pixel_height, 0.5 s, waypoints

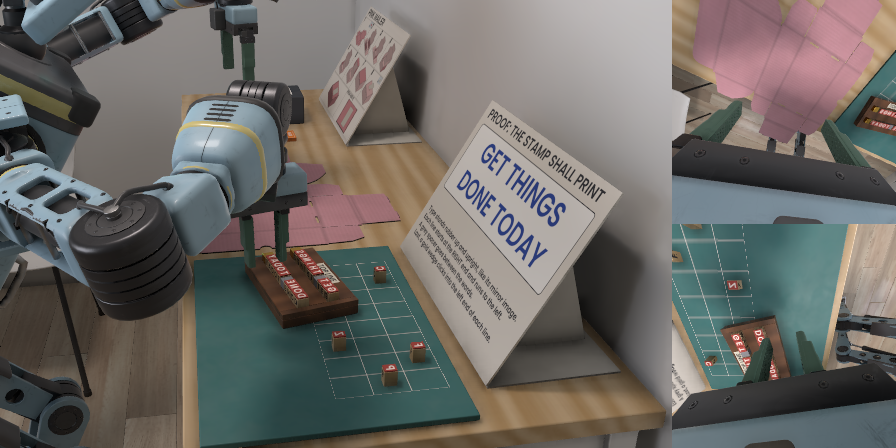R -95 487 970, 1 100 2, -92 1 -39, 34. L -182 347 1465, 0 100 0, 42 0 -91, 110. Base. Camera 620, 0 41 91, 100 -1 0

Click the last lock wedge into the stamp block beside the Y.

R264289132499500499500 L237068273500500500500 B500500500
